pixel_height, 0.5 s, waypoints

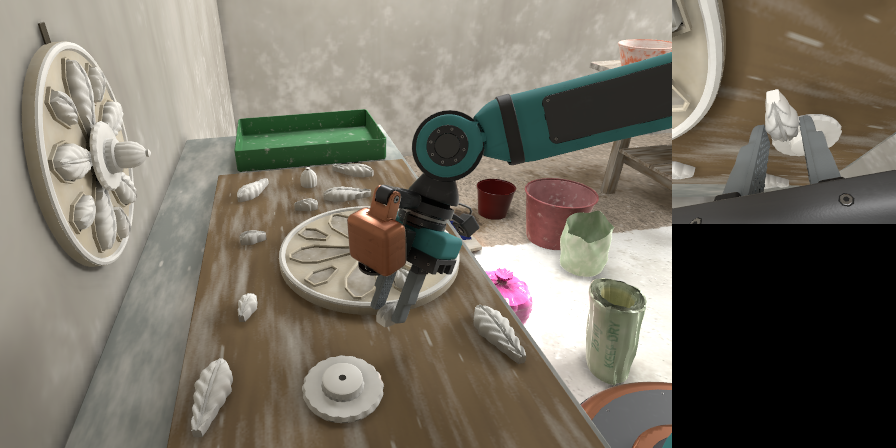R 58 415 487, -34 89 -30, 66 -1 -75, 29. Camera 488, -2 50 86, 100 4 0

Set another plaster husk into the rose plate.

R328264070501495500490
